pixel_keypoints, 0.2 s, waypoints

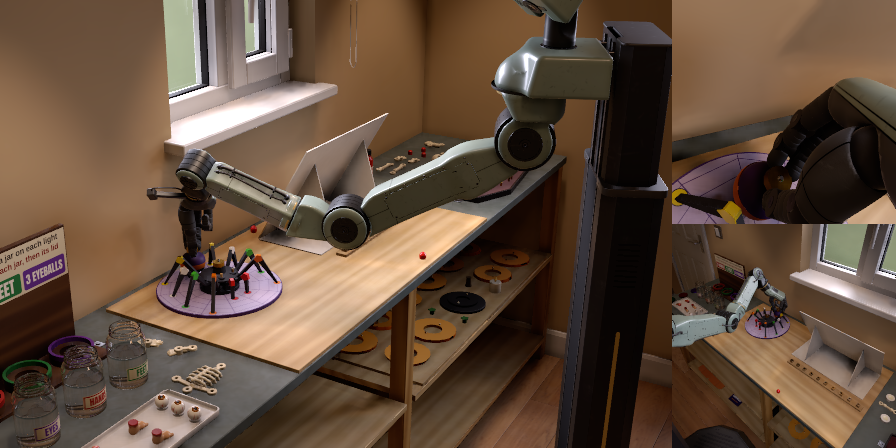R -335 52 2241, -1 93 37, -12 -37 92, 18, tips 19 37 148, 31 75 150, 8 73 150, -13 50 68. Base. Camera 979, 1 -93 -37

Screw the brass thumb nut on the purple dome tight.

R354460500356535503358529497t503511497i499494498m499495497r500502499 B500500500
